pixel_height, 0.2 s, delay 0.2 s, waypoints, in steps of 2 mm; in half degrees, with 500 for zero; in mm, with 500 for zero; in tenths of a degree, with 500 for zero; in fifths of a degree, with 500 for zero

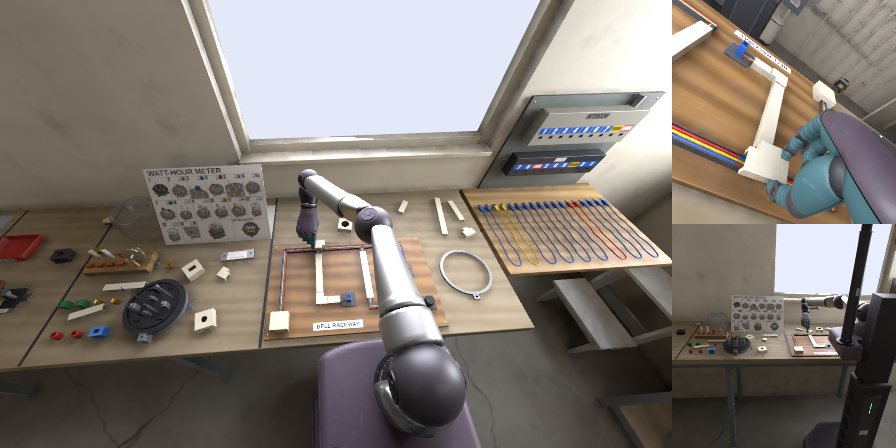R -84 767 535, 1 99 -15, -4 -14 -99, 10, tips 16 30 124, 15 66 125, 7 45 63, -10 42 56, -22 42 50. Base. Head -4 51. Camera 1670, 0 77 63, 100 0 0

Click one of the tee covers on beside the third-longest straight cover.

R313242449499505493490t502520493i503479493m500500500r500500500l501499501 B500500500
